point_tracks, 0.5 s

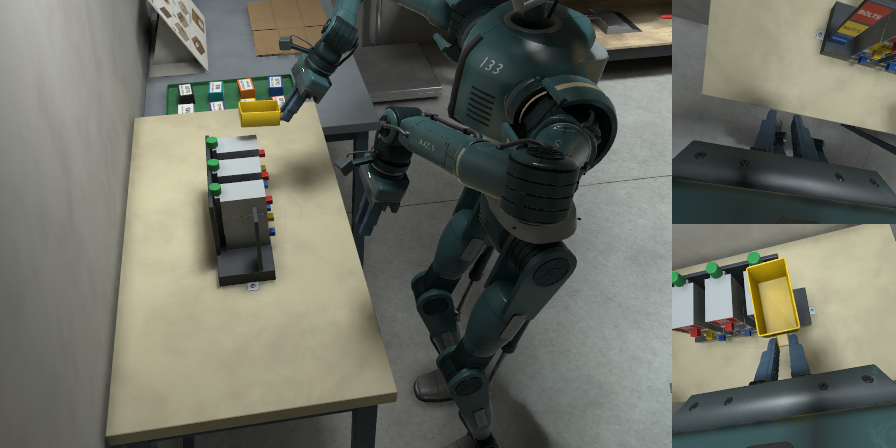R -110 -244 1456, -56 69 45, -23 -65 72, 15. L 52 -1 1191, -26 75 61, -17 -66 74, 22. Base. Camera 1875, 0 -74 -67
0: (315.2, 68.4, 1.402)
1: (286.6, 116.2, 1.443)
2: (283.9, 107.8, 1.468)
10: (384.3, 169.0, 1.119)
11: (361.4, 214.8, 1.207)
12: (366.1, 229.9, 1.176)
base: (0.000, 0.000, 0.000)

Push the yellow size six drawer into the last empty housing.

0: (353.1, 98.4, 1.337)
1: (319.9, 145.4, 1.380)
2: (317.5, 138.1, 1.400)
10: (384.4, 171.5, 1.116)
11: (362.4, 217.4, 1.204)
12: (367.2, 232.6, 1.174)
